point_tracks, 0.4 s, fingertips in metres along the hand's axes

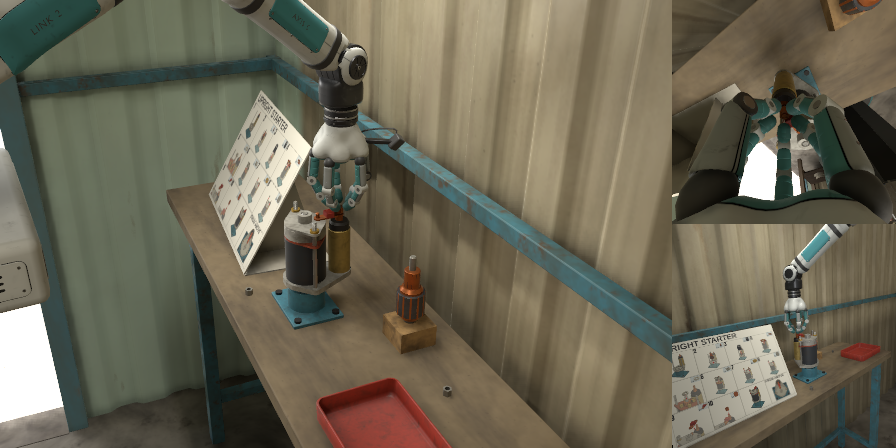R 7 -44 1286, -1 89 45, -87 21 -44, 21, tips 0 -19 147, 17 -5 146, 10 14 147, -11 15 146, -17 -6 146. Camera 757, 0 -89 -45
0: (339.7, 136.9, 1.232)
1: (348.6, 196.9, 1.295)
2: (329.2, 201.4, 1.277)
3 thumb: (0.000, -0.019, 0.147)
4 index: (0.017, -0.005, 0.146)
5 middle: (0.010, 0.014, 0.147)
6 ring: (-0.011, 0.015, 0.146)
7 little: (-0.017, -0.006, 0.146)

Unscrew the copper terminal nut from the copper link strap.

0: (338.7, 135.8, 1.230)
1: (351.2, 199.6, 1.279)
2: (326.0, 196.6, 1.290)
3 thumb: (0.000, -0.021, 0.147)
4 index: (0.020, -0.006, 0.146)
5 middle: (0.013, 0.017, 0.146)
6 ring: (-0.012, 0.018, 0.147)
7 little: (-0.020, -0.007, 0.146)
